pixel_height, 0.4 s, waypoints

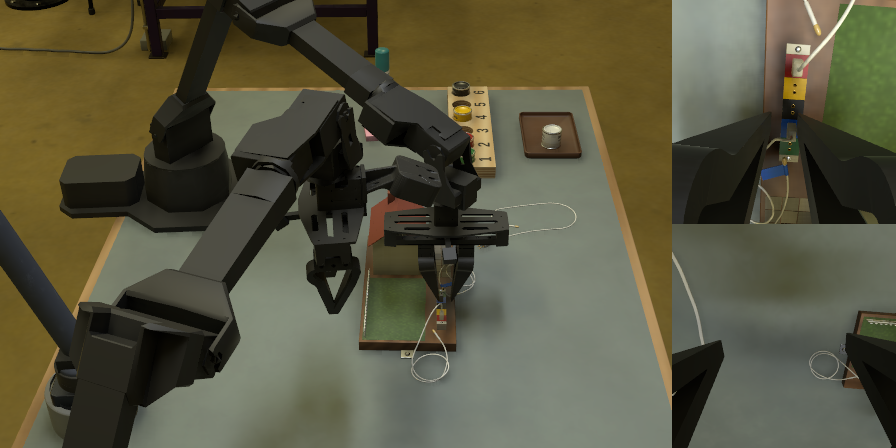R -29 657 849, 2 100 -4, -6 4 100, 66. L 105 789 1002, 1 100 -4, -100 1 7, 14. Camera 832, -2 56 83, 100 4 0

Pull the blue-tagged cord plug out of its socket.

R334285175500500500500 L442290040501500501500
